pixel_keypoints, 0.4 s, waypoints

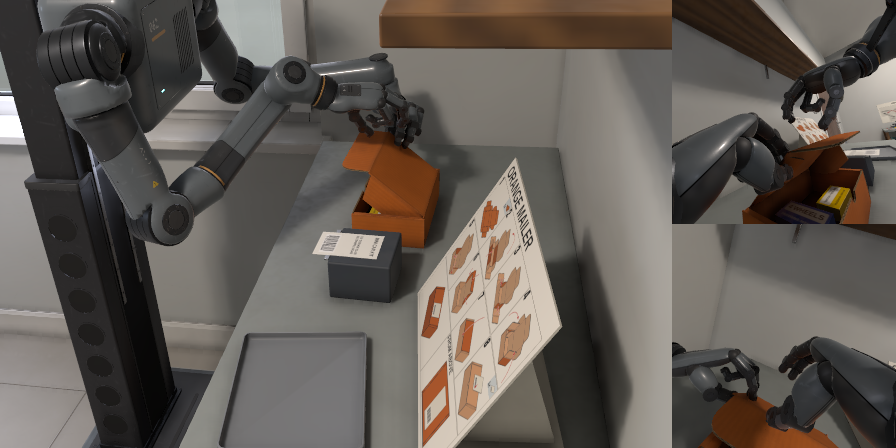R 95 -198 1485, 47 58 67, 88 -31 -36, 52, tips 16 13 123, 27 81 124, 6 81 124, -13 40 67. L 130 -167 1560, -7 89 -45, -43 38 82, 1, tips 15 -38 122, 24 -57 123, 6 -55 120, -14 -43 56. Base. Camera 778, -5 -86 -50

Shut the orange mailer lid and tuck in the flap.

R509310527526381523558361514t500500500i500500500m500500500r500500500 L563309500559381499563377502t503470484i499513494m500515491r500500500 B500500500
